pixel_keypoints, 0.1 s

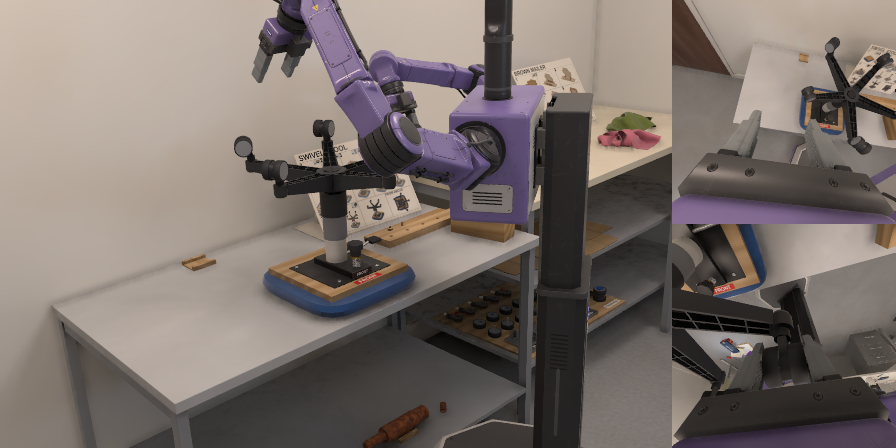R 198 -234 2088, 33 94 -6, 80 -24 55, 51. L -126 -307 1546, -35 60 72, 76 -26 59, 62. Base. Camera 1600, -6 -94 -34

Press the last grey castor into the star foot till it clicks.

R556310505561374506578369504 L456202500 B500500500
